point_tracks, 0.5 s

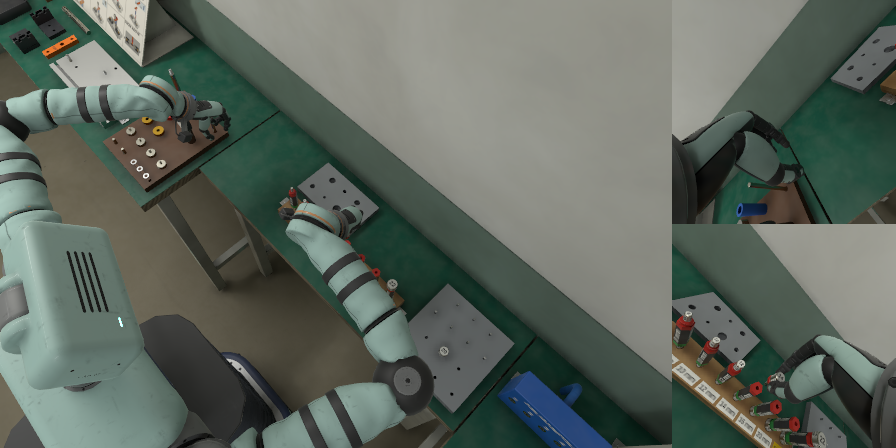R 23 19 976, 1 45 89, 73 -61 31, 3, tips 14 28 104, 14 50 105, 6 38 52. L -283 -222 1107, 0 46 89, -73 61 -31, 17, tips 13 -19 104, 13 -60 106, 5 -37 62. Base. Camera 1836, 0 -45 -89
0: (346.6, 204.2, 0.869)
1: (341.8, 235.3, 0.973)
2: (349.6, 228.6, 0.980)
3: (0.014, 0.028, 0.104)
4: (0.014, 0.050, 0.105)
5: (0.006, 0.038, 0.052)
10: (204.7, 95.7, 1.001)
11: (211.2, 135.0, 1.102)
12: (223.7, 126.6, 1.113)
13: (0.013, -0.019, 0.104)
14: (0.013, -0.060, 0.106)
15: (0.005, -0.037, 0.062)
base: (0.000, 0.000, 0.000)

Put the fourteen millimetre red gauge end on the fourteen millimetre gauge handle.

0: (346.7, 209.3, 0.886)
1: (342.2, 238.4, 0.990)
2: (348.9, 232.6, 0.996)
3: (0.014, 0.039, 0.101)
4: (0.014, 0.040, 0.102)
10: (205.0, 95.8, 1.000)
11: (211.4, 135.2, 1.101)
12: (223.9, 126.7, 1.112)
